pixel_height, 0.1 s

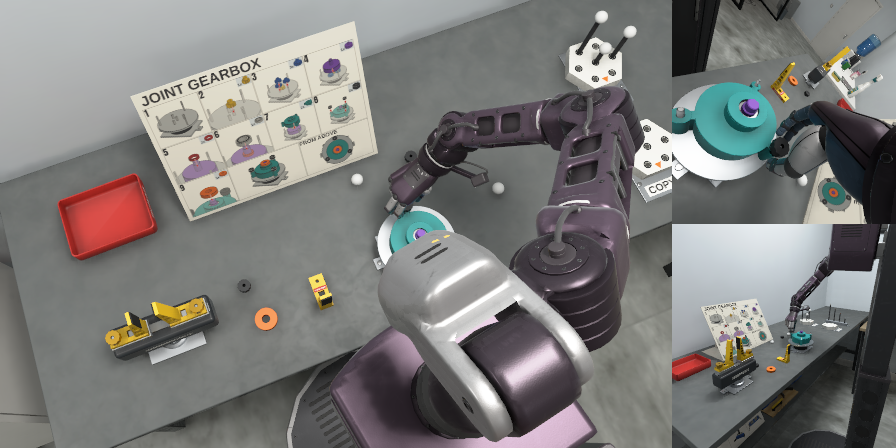R 132 1104 413, 0 100 0, -83 0 -56, 32, tips 12 16 104, 21 61 105, 6 61 105, -8 34 52, -18 33 46. Base. Camera 1207, 0 95 32, 100 0 0

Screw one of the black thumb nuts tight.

R406203104500439500499t501501500i499500500m500501500r500500503l500500502 B500500500
